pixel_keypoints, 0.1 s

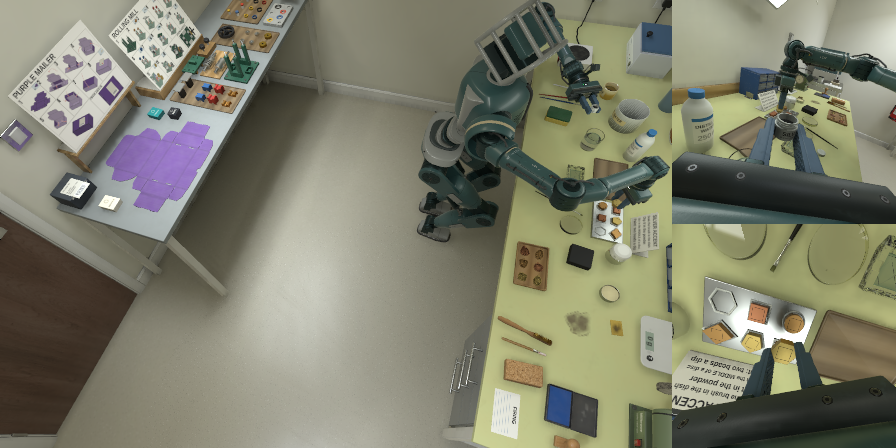R 1027 -80 1435, 9 47 88, -18 -86 48, 28. L 984 -437 1512, 12 90 -42, -99 14 2, 24. Base. Camera 2184, -8 -47 -88

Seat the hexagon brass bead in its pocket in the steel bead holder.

R798438500782472502777460498 L742294500751329500757328500 B491469500
